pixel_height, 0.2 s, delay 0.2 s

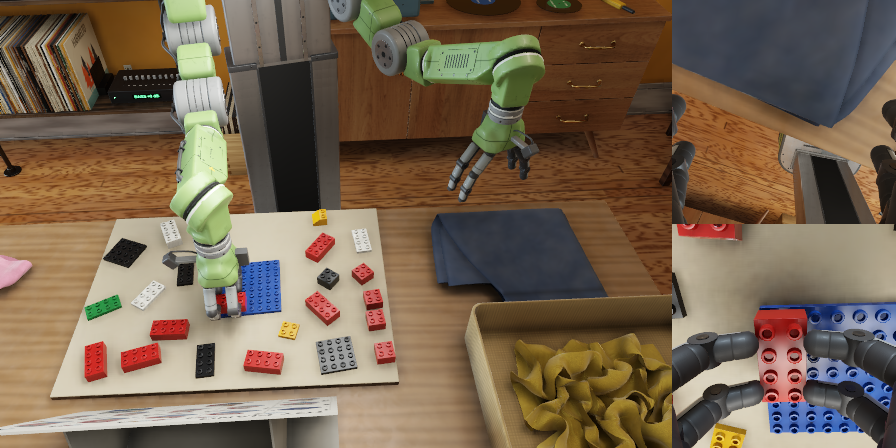R -220 785 588, -1 100 -1, -10 1 99, 26, tips 18 -22 130, 18 20 130, -18 20 130, -18 -22 130. L 290 681 803, 0 100 0, -90 0 -43, 126, tips 18 74 147, 18 -74 147, -18 -74 147, -18 74 147. Base. Camera 824, -2 71 71, 100 2 0

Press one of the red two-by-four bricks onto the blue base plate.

R229304025500500500485t500506497i500490495m500490495r500512494 L488178143 B500500500
